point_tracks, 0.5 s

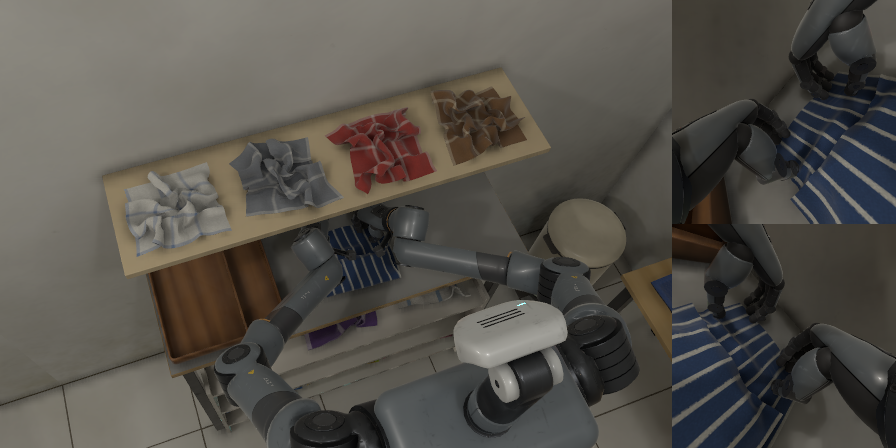R 78 21 1683, -5 45 89, -64 -70 32, 21, tips 17 28 124, 25 66 125, 6 65 125, -14 66 121. L -40 51 1664, -2 47 88, -1 88 -47, 37, tips 17 -20 123, 26 -74 124, 6 -74 124, -15 -75 121. Base. Camera 1501, 3 -48 -88
0: (370.7, 208.8, 1.577)
1: (371.3, 237.2, 1.677)
2: (360.5, 225.6, 1.690)
3: (0.017, 0.028, 0.124)
4: (0.025, 0.066, 0.125)
5: (0.006, 0.065, 0.125)
6: (-0.014, 0.066, 0.121)
10: (319.1, 220.7, 1.559)
11: (318.8, 254.0, 1.651)
12: (319.2, 233.3, 1.678)
13: (0.017, -0.020, 0.123)
14: (0.026, -0.074, 0.124)
15: (0.006, -0.074, 0.124)
16: (-0.015, -0.075, 0.121)
base: (0.000, 0.000, 0.000)

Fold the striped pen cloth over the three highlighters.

0: (370.2, 209.3, 1.581)
1: (371.4, 238.0, 1.680)
2: (360.5, 226.4, 1.694)
3: (0.017, 0.027, 0.124)
10: (320.1, 222.0, 1.562)
11: (319.8, 256.2, 1.652)
12: (320.2, 234.7, 1.681)
13: (0.017, -0.018, 0.124)
14: (0.026, -0.074, 0.125)
